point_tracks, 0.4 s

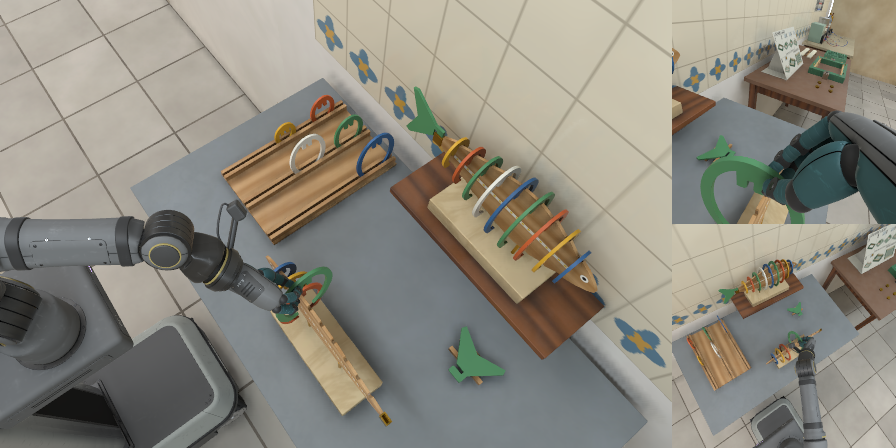R -69 102 782, 44 7 89, 59 72 -35, 3, tips 12 31 104, 17 46 105, 3 47 105. Base. Camera 1145, -1 -43 -90
0: (246.0, 291.5, 0.675)
1: (287.8, 281.9, 0.786)
2: (295.8, 292.8, 0.778)
3: (0.012, 0.031, 0.104)
4: (0.017, 0.046, 0.105)
5: (0.003, 0.047, 0.105)
base: (0.000, 0.000, 0.000)

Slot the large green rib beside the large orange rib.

0: (245.7, 297.1, 0.705)
1: (290.3, 287.6, 0.812)
2: (296.6, 297.3, 0.805)
3: (0.014, 0.037, 0.103)
4: (0.017, 0.040, 0.103)
5: (0.003, 0.046, 0.105)
